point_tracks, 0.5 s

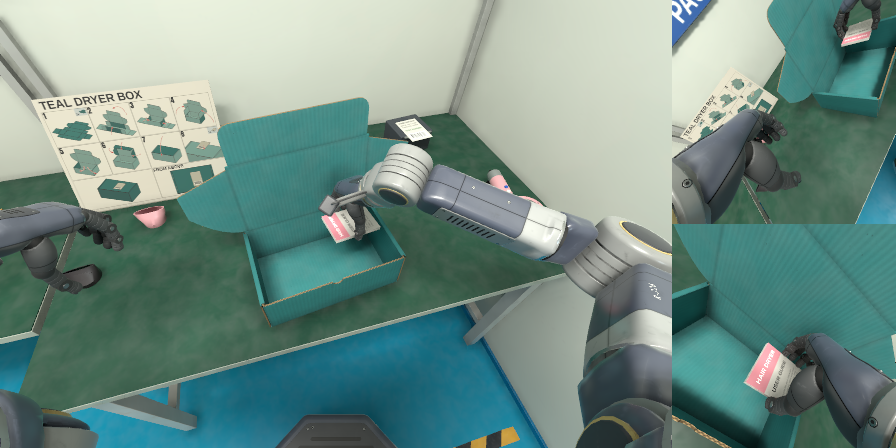R 28 -7 629, 0 64 77, -45 -69 57, 71, tips 16 6 124, 21 91 125, 4 94 126, -13 87 122, -28 90 109. L -357 58 437, 0 64 77, -26 74 -62, 60, tips 15 -9 125, 21 -84 125, 4 -84 125, -13 -85 121, -28 -87 109. Base. Head 0 50. Camera 634, 0 -64 -77
0: (350.3, 177.0, 0.537)
1: (358.9, 235.0, 0.603)
2: (338.5, 205.9, 0.655)
3: (0.016, 0.006, 0.124)
4: (0.021, 0.091, 0.125)
5: (0.004, 0.094, 0.126)
6: (-0.013, 0.087, 0.122)
7: (-0.028, 0.090, 0.109)
10: (28.5, 206.6, 0.345)
11: (70.8, 285.8, 0.412)
12: (112.6, 241.2, 0.461)
13: (0.015, -0.009, 0.125)
14: (0.021, -0.084, 0.125)
15: (0.004, -0.084, 0.125)
16: (-0.013, -0.085, 0.121)
17: (-0.028, -0.087, 0.109)
base: (0.000, 0.000, 0.000)
head: (0.000, 0.879)

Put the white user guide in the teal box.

0: (337.3, 207.7, 0.599)
1: (343.0, 255.4, 0.668)
2: (331.2, 230.7, 0.713)
3: (0.017, 0.017, 0.124)
4: (0.021, 0.081, 0.125)
6: (-0.013, 0.086, 0.122)
7: (-0.028, 0.091, 0.109)
10: (28.5, 206.7, 0.345)
11: (70.7, 286.0, 0.412)
12: (112.7, 241.3, 0.461)
13: (0.015, -0.010, 0.125)
14: (0.021, -0.085, 0.125)
head: (-0.003, 0.879)
